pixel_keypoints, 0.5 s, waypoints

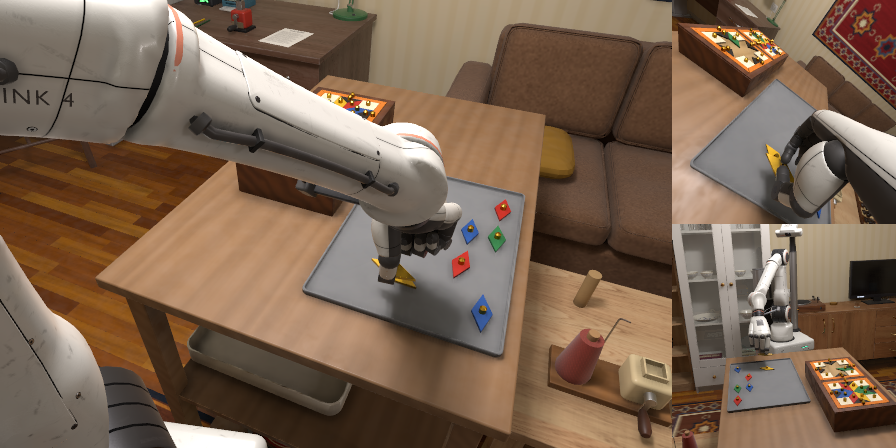R 92 68 720, -2 78 63, 39 -57 72, 0, tips 25 51 155, 26 79 156, 9 62 101, -14 58 90, -31 56 81. Base. Camera 578, 3 -77 -63

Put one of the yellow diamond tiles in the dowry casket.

R532395562527494555527483556t500501499i500499500m500500500r500500500l501501499 B500500500
